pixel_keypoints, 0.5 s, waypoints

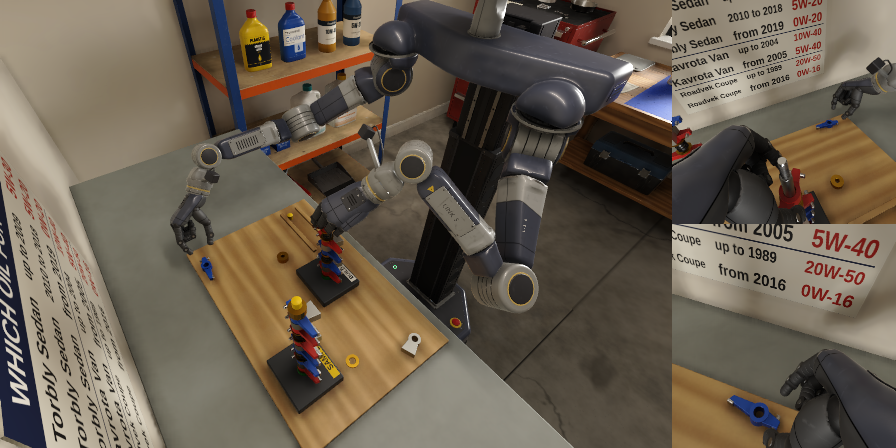R -365 57 960, 28 88 38, -79 43 -43, 24, tips 15 19 124, 15 74 125, 6 43 74, -10 40 66, -22 40 59. L -18 -13 793, -28 33 90, 83 -39 40, 25, tips 15 -19 125, 15 -75 126, 7 -44 74, -10 -41 66, -22 -39 60. Base. Camera 808, 1 -70 -72

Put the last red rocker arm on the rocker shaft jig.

R344470500372524502355537498t500500500i500500500m500501499l500500500 L513454519498483512483502499t500500500m500500500r500500500l500500500 B500500500
